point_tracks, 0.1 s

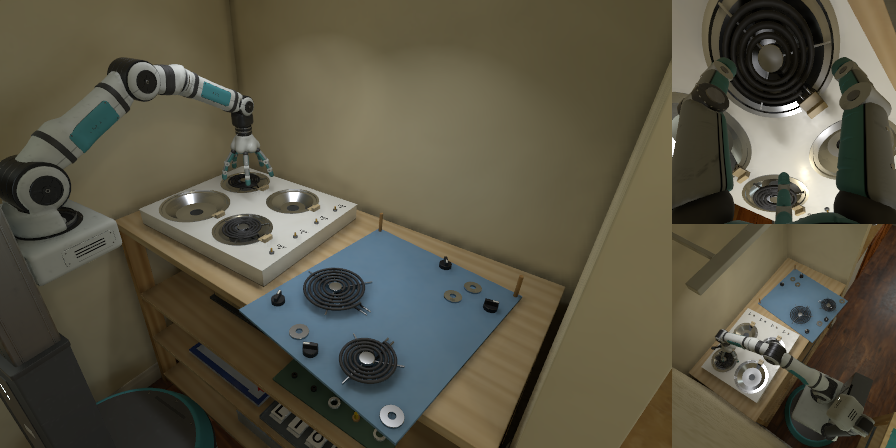R -334 -198 1531, -2 85 52, 73 37 -58, 158, tips 0 -90 146, 86 -28 146, 53 73 147, -53 73 146, -85 -28 146. Base. Camera 761, 2 -86 -51
0: (243.9, 140.6, 1.469)
1: (233.4, 164.3, 1.583)
2: (261.6, 178.0, 1.480)
3: (0.000, -0.090, 0.146)
4: (0.086, -0.028, 0.146)
5: (0.053, 0.073, 0.147)
6: (-0.053, 0.073, 0.146)
7: (-0.085, -0.028, 0.146)
base: (0.000, 0.000, 0.000)

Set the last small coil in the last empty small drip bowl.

0: (247.4, 147.3, 1.422)
1: (235.5, 171.6, 1.533)
2: (266.6, 185.5, 1.435)
